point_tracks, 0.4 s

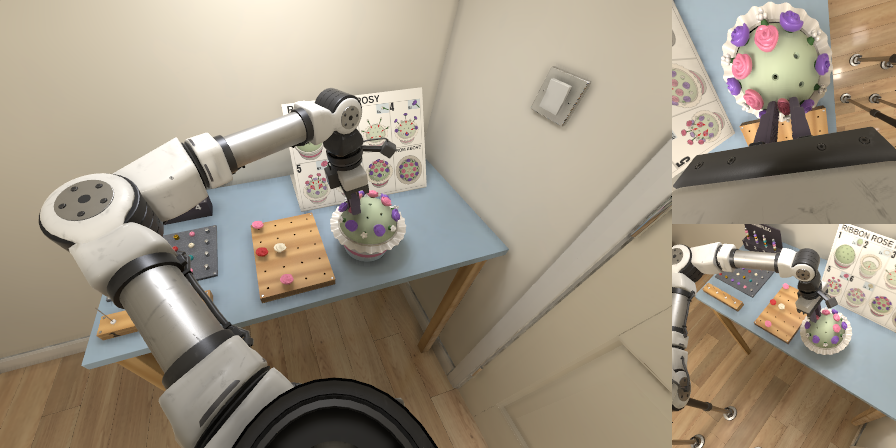R 41 -42 647, 17 67 73, 28 67 -68, 17. Base. Camera 1377, 0 -69 -72
0: (345.4, 160.9, 0.560)
1: (350.3, 199.5, 0.659)
2: (355.6, 209.7, 0.634)
base: (0.000, 0.000, 0.000)

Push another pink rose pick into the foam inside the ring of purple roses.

0: (345.3, 161.3, 0.560)
1: (349.2, 197.6, 0.666)
2: (356.8, 212.4, 0.629)
